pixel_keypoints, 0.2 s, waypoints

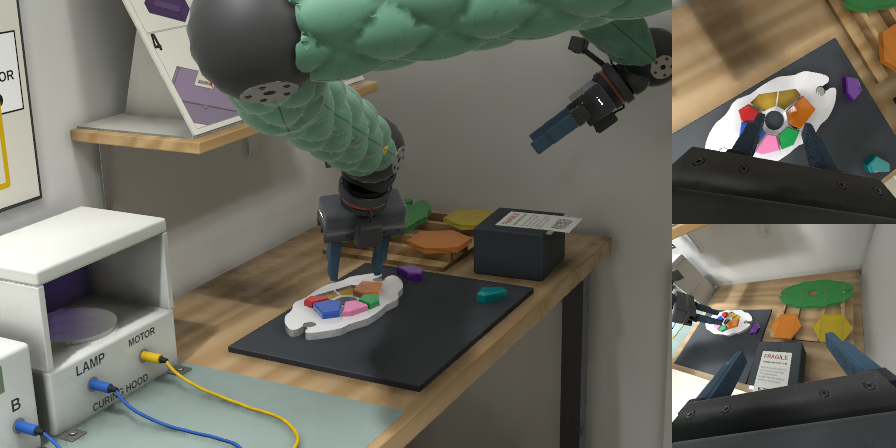R 316 -130 1735, -78 58 23, 15 -18 97, 110. L 27 60 1557, -8 75 66, 97 -10 24, 52. Camera 578, -4 -96 -29

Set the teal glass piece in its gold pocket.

R765303500 L562462503576556504525567501
